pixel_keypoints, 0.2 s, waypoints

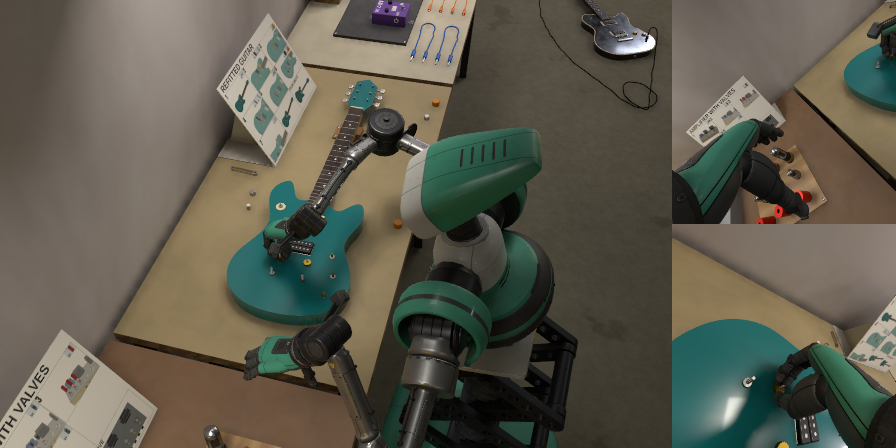R -145 82 1754, 3 67 74, -76 -47 45, 10, tips 12 34 124, 24 58 125, 6 58 124, -10 42 56, -22 42 51. L -99 284 1294, 3 68 74, 93 24 -26, 96, tips 15 12 123, 21 -106 124, 4 -106 125, -13 -107 122, -28 -104 102. Base. Camera 1400, -3 -68 -74

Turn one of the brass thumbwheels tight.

R439500500445550500442541500t506514496i498495498m500496498r500500500l501499501 L442667500476733501421706501 B500500500
